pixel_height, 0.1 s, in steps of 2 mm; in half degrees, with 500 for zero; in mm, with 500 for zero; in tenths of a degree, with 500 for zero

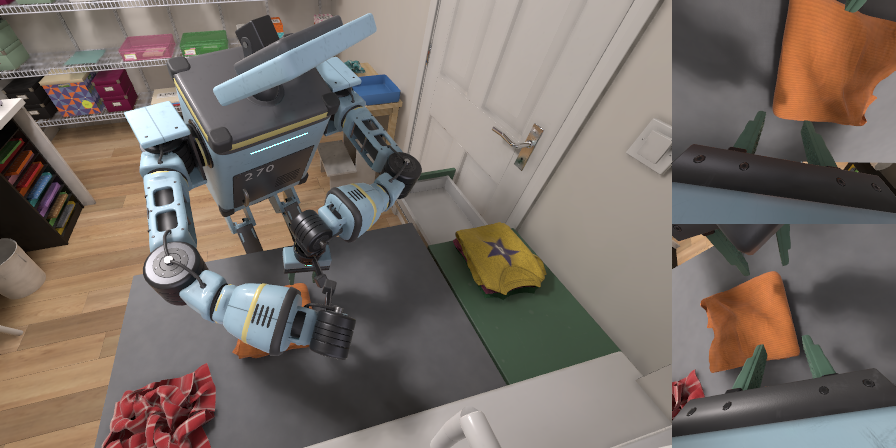R -53 702 333, -23 84 48, 97 15 21, 50. L -86 703 463, -16 98 7, -97 -15 -21, 50. Base. Camera 1553, 0 73 69, 100 0 0

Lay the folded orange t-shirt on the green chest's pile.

R312324425 L302278425500500500500 B500500500
